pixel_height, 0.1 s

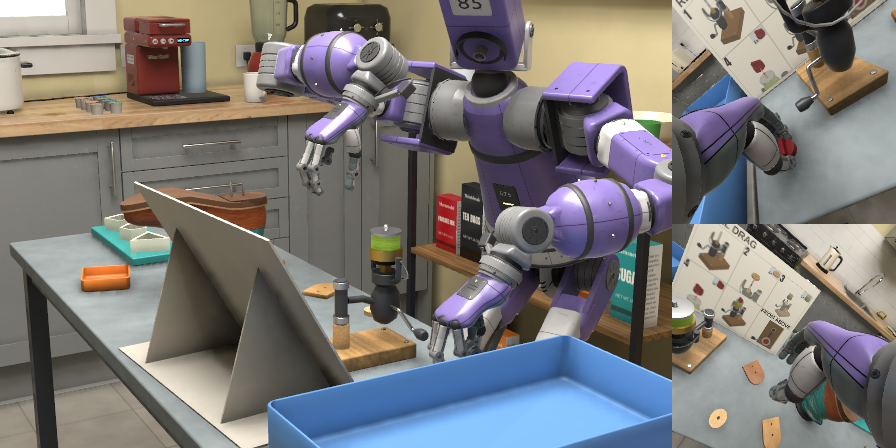R -6 345 1659, 0 100 0, -87 0 -49, 46, tips 15 17 124, 24 77 125, 6 77 125, -10 40 66. L 175 560 1387, 0 100 0, 86 0 51, 24, tips 15 -26 124, 24 -64 125, 6 -65 125, -11 -43 56. Base. Camera 575, 0 24 97, 100 0 0

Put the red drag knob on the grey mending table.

R332183230500500500501t500500500i500499500m500499500r500500499 L457365015500500500499t500501500i500500500r500500500 B500500500
